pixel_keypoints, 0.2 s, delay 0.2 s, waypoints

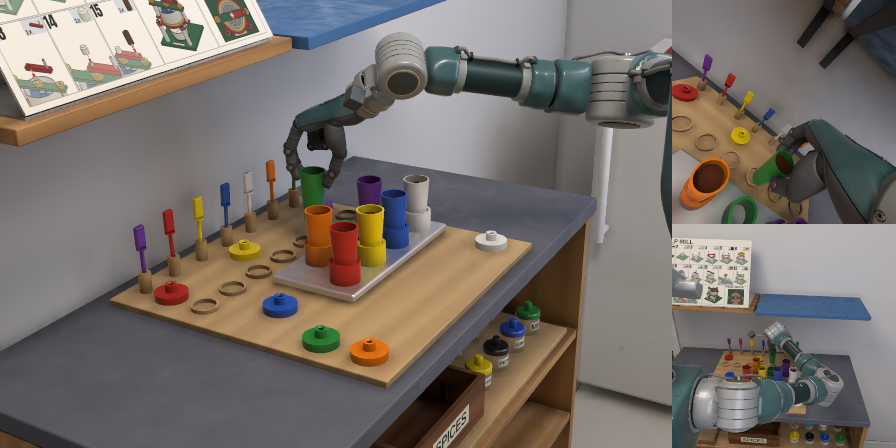R -35 -74 1456, -13 88 45, -88 -31 35, 32, tips 15 22 124, 24 69 125, 6 69 126, -9 40 59, -21 40 53. Base. Camera 613, -2 -92 -38

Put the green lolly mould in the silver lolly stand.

R519309478519428480497418477t501515497i499493499m500492498r499502497l500501497
